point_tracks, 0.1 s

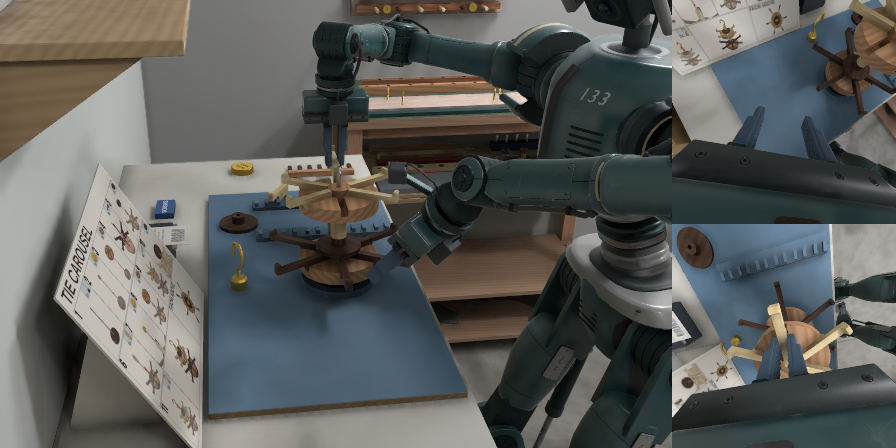R -3 -117 1429, -1 90 45, 99 -5 12, 11. L 74 59 1147, -53 54 66, 56 -36 75, 52. Base. Camera 756, 1 -90 -44
0: (334.1, 91.7, 1.376)
1: (324.9, 157.3, 1.427)
2: (342.1, 156.7, 1.431)
10: (438.1, 218.8, 1.068)
11: (399.4, 254.4, 1.174)
12: (373.3, 274.5, 1.120)
base: (0.000, 0.000, 0.000)

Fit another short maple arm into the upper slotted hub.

0: (334.1, 92.9, 1.377)
1: (327.8, 158.4, 1.429)
2: (338.9, 157.9, 1.431)
10: (438.0, 218.7, 1.068)
11: (399.2, 254.4, 1.174)
12: (373.1, 274.4, 1.120)
